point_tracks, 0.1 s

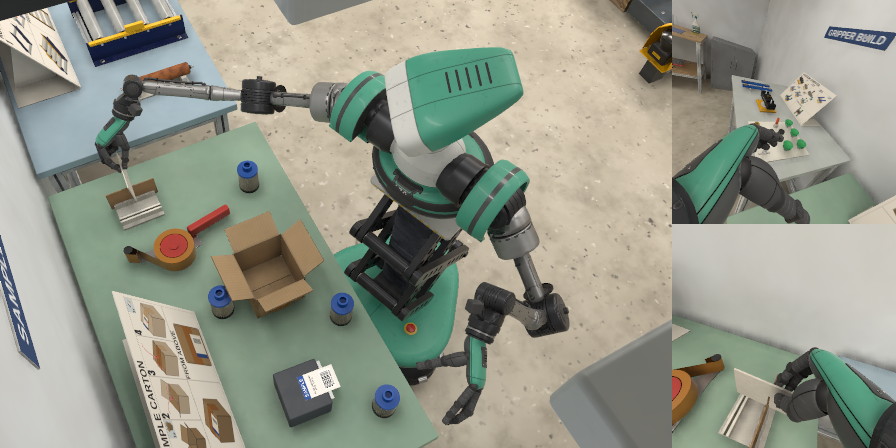R -588 -158 1730, 16 81 56, -89 36 -26, 0, tips 15 39 124, 24 53 125, 5 52 125, -10 43 56, -22 42 51. L 198 335 1265, -79 54 28, -39 -80 45, 96, tips 15 12 123, 21 -106 124, 4 -106 125, -13 -107 122, -28 -104 102. Base. Camera 1577, 5 -51 -86
0: (103.6, 125.7, 1.662)
1: (123.4, 163.8, 1.733)
2: (116.2, 166.3, 1.727)
3: (0.015, 0.039, 0.124)
4: (0.024, 0.053, 0.125)
5: (0.005, 0.052, 0.125)
6: (-0.010, 0.043, 0.056)
7: (-0.022, 0.042, 0.051)
10: (485.8, 362.0, 1.232)
11: (421.1, 364.6, 1.291)
12: (447.8, 418.2, 1.239)
13: (0.015, 0.012, 0.123)
14: (0.021, -0.106, 0.124)
15: (0.004, -0.106, 0.125)
16: (-0.013, -0.107, 0.122)
17: (-0.028, -0.104, 0.102)
base: (0.000, 0.000, 0.000)

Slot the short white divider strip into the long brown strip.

0: (105.1, 126.5, 1.667)
1: (123.7, 165.1, 1.736)
2: (116.5, 167.5, 1.729)
3: (0.016, 0.053, 0.119)
4: (0.022, 0.047, 0.122)
5: (0.005, 0.044, 0.120)
7: (-0.021, 0.042, 0.051)
10: (485.9, 362.0, 1.232)
11: (421.1, 364.6, 1.291)
12: (447.9, 418.1, 1.239)
